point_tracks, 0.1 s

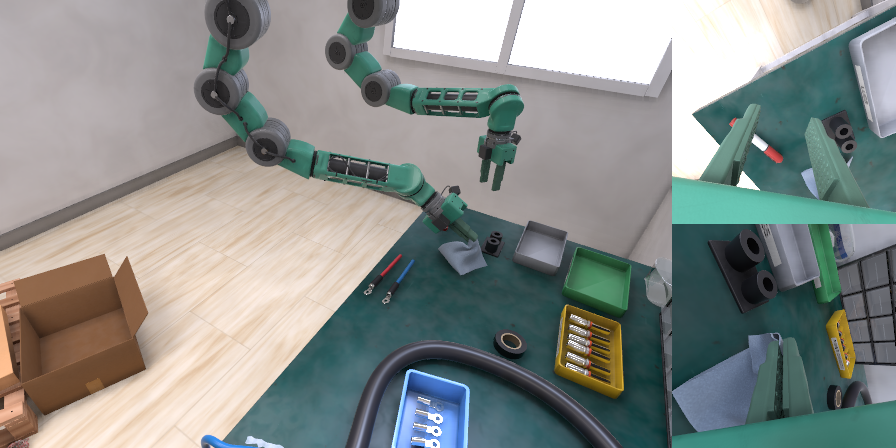R 374 47 1024, 75 66 2, 42 -46 -78, 3. L 462 -117 1156, 4 85 53, 27 50 -82, 50. Base. Camera 1439, 3 -82 -57
0: (441.5, 211.0, 1.023)
1: (472.2, 242.5, 1.033)
2: (478.1, 238.9, 1.016)
10: (495.5, 146.2, 1.092)
11: (495.5, 189.1, 1.127)
12: (481.6, 179.4, 1.185)
base: (0.000, 0.000, 0.000)

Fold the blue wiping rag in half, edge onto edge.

0: (433.3, 209.9, 1.037)
1: (460.3, 242.6, 1.056)
2: (466.9, 239.3, 1.037)
10: (495.3, 146.2, 1.093)
11: (495.4, 189.1, 1.128)
12: (481.5, 179.4, 1.185)
